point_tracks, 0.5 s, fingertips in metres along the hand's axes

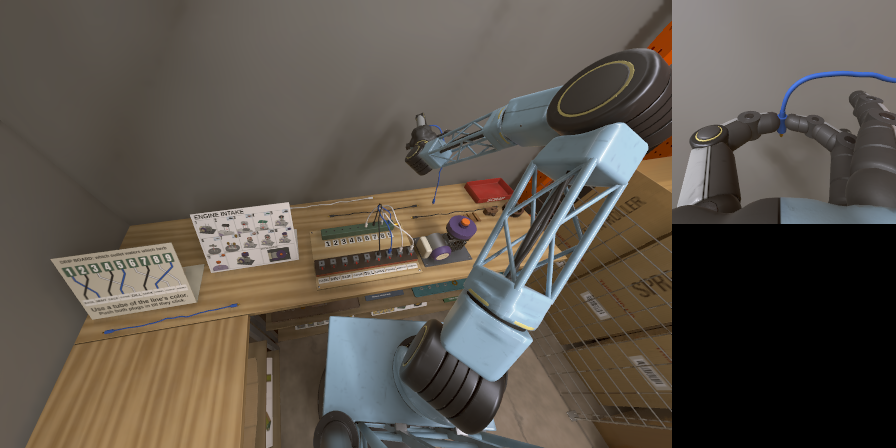R 381 -414 964, 31 -69 66, 45 71 54, 5, tips 0 -17 159, 30 93 177, 0 11 161, -30 93 177. Base. Head 3 53. Camera 1004, 0 -60 -80
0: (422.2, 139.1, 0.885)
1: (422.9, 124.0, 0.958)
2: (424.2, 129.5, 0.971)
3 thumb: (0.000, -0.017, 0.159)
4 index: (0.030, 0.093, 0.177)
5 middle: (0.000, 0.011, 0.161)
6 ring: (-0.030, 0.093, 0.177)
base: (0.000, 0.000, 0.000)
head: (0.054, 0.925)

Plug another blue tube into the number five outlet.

0: (428.8, 138.9, 0.887)
1: (429.1, 124.4, 0.961)
2: (430.1, 128.8, 0.972)
3 thumb: (0.000, -0.008, 0.154)
4 index: (0.030, 0.093, 0.176)
5 middle: (0.000, -0.004, 0.152)
6 ring: (-0.030, 0.094, 0.177)
